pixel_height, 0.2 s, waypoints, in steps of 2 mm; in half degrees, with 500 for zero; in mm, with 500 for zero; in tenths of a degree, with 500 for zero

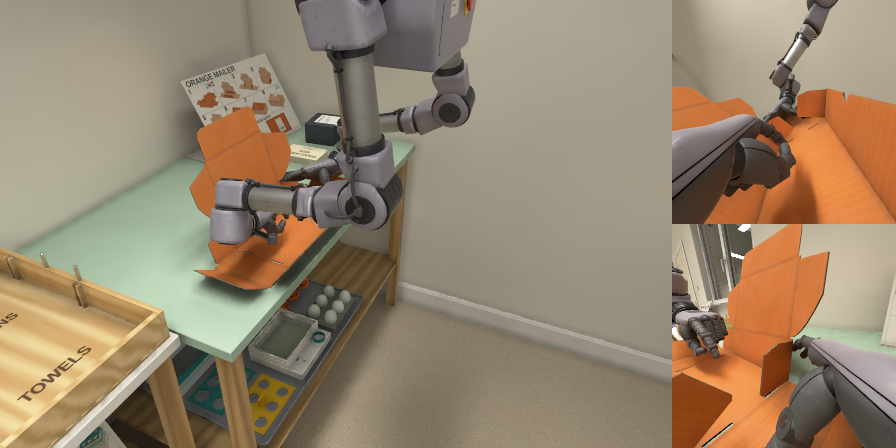R -88 670 1184, -22 71 -66, -97 -24 7, 96, tips 17 -38 106, 29 131 105, 5 133 106, -19 133 102, -45 125 81. L -154 655 999, 14 89 43, -26 45 -85, 0, tips 32 -67 103, 25 -98 125, 5 -40 64, -11 -38 59, -27 -36 54. Base. Camera 1430, 0 53 84, 100 1 0

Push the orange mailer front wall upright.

R306200379500500500500t498500500i500500500m500500500r500500500l500500501 L290221407517478493500t501491493i501490497m500500500r500500500 B500500500
